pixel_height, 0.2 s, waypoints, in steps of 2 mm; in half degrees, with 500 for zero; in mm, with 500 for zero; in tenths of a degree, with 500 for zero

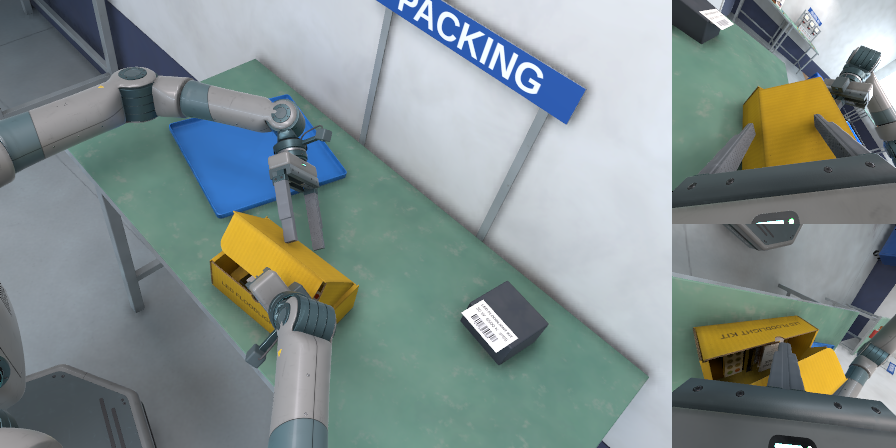R -31 917 579, -29 71 64, -64 -64 43, 0. L 45 900 696, 22 40 -89, -49 -74 -45, 110. Base. Camera 1827, 9 77 63, 99 -12 0

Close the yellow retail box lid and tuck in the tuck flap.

R263288456491500509500 L303242461502503501500 B500500500
